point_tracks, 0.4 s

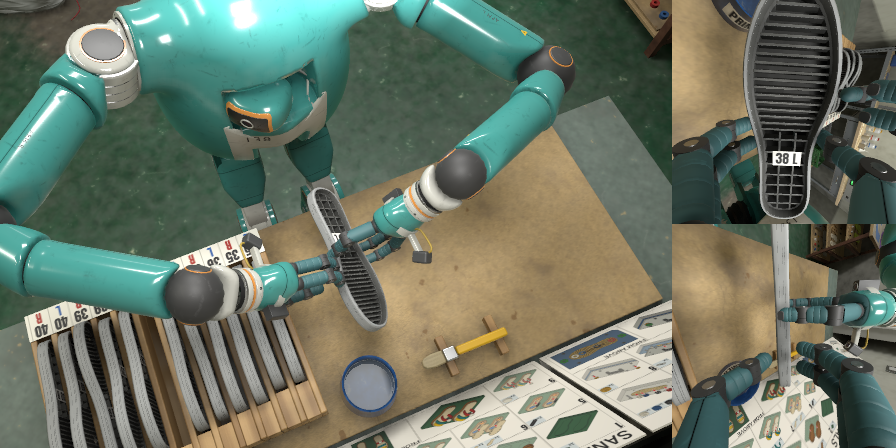R -17 89 909, 67 1 74, 63 -52 -57, 26, tips 0 -22 145, 12 21 147, -12 21 146. L 26 47 978, -65 50 57, -67 -1 -74, 64, tips 0 43 145, 12 -40 146, -12 -37 146. Base. Camera 1118, -2 -38 -93
0: (264.0, 287.3, 0.820)
1: (314.3, 288.4, 0.922)
2: (333.1, 274.4, 0.895)
3: (0.000, -0.022, 0.145)
4: (0.012, 0.021, 0.147)
5: (-0.012, 0.021, 0.146)
10: (402.6, 214.5, 0.909)
11: (333.7, 252.4, 0.947)
12: (366.8, 251.1, 1.009)
13: (0.000, 0.043, 0.145)
14: (0.012, -0.040, 0.146)
15: (-0.012, -0.037, 0.146)
base: (0.000, 0.000, 0.000)

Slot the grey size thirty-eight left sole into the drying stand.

0: (269.8, 289.1, 0.829)
1: (318.4, 289.4, 0.932)
2: (338.6, 274.9, 0.903)
3: (0.000, -0.024, 0.145)
4: (0.012, 0.023, 0.147)
5: (-0.012, 0.023, 0.146)
10: (403.0, 214.2, 0.909)
11: (337.1, 252.1, 0.952)
12: (364.4, 251.0, 1.004)
13: (0.000, 0.017, 0.140)
14: (0.012, -0.019, 0.142)
15: (-0.012, -0.018, 0.143)
